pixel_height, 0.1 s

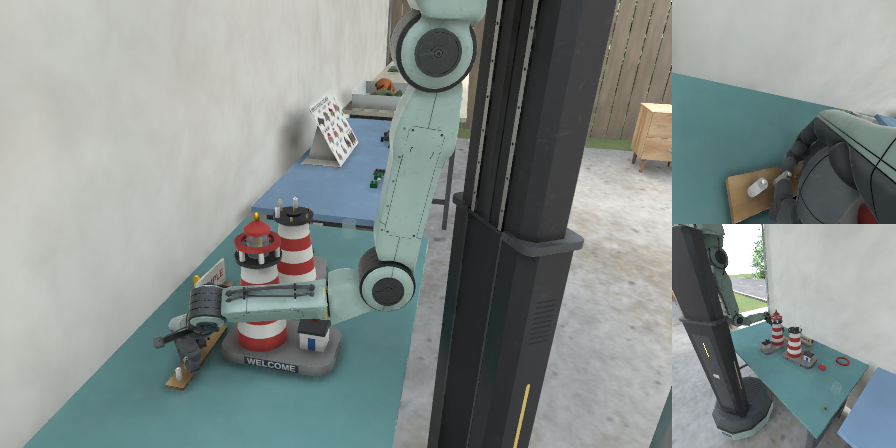R -322 792 946, -3 100 4, -52 -5 85, 0, tips 22 41 128, 25 67 130, 8 51 82, -13 49 73. Base. Camera 810, 1 42 91, 100 -1 0

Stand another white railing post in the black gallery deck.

R187363017t500503499i501497498m500500497r500501498 B500500500
